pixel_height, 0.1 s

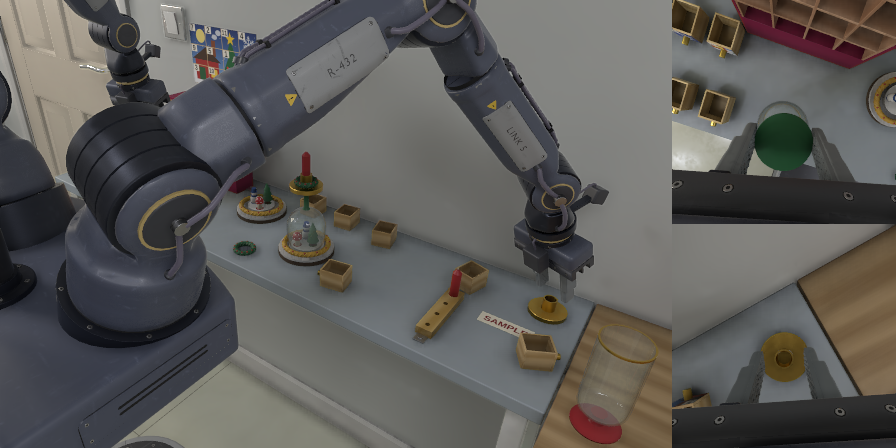R 372 499 686, 33 93 18, 50 0 -87, 40. L -378 388 1049, 10 96 25, 93 0 -37, 54. Base. Camera 556, 1 50 87, 100 -3 0

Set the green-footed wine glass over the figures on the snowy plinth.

R554285057 L171120198500507500498 B500500500
